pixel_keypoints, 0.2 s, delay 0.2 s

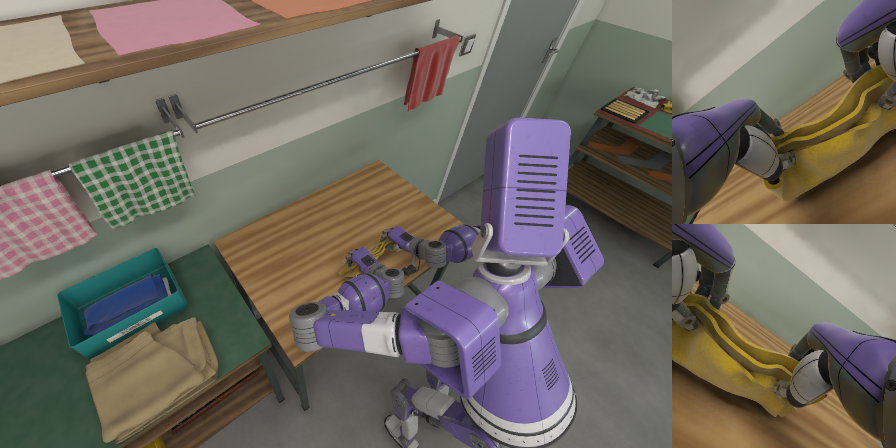R 187 78 1225, -30 31 90, -55 -83 10, 6, tips 16 40 123, 19 62 125, 4 61 124, -13 58 122. L 74 138 1168, -27 31 91, 50 86 -14, 0, tips 20 -44 122, 24 -62 126, 4 -56 124, -12 -53 122. Base. Camera 1052, 2 -66 -75

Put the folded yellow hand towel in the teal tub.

R562503487548520488545515487t505531483i501476490m500490496r500497499 L529532485517546487515543486t501472484i496526489m501509496r500499500 B500500500
